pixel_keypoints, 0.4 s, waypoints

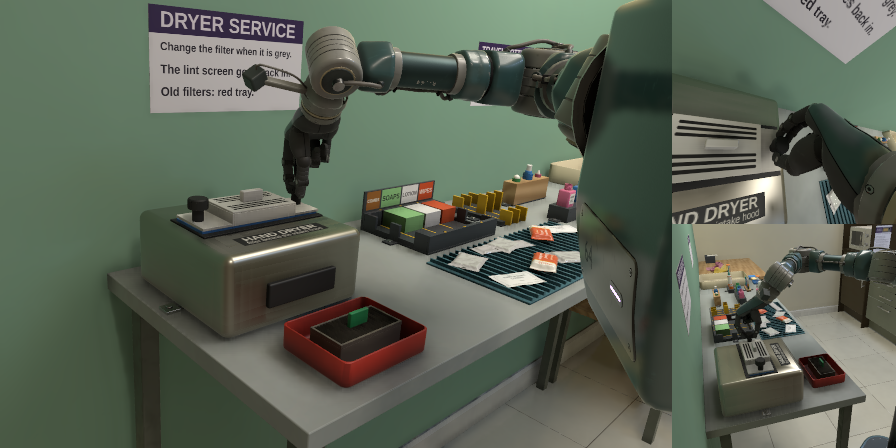R -61 -60 897, -8 95 31, -27 -31 91, 20, tips 15 29 124, 24 64 125, 6 63 125, -10 40 59, -21 40 54. Base. Camera 372, 8 -95 -30

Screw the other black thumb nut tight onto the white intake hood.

R465329500456444510466440491t502520494i499491497m500492497r500501497l500501498 B500500500
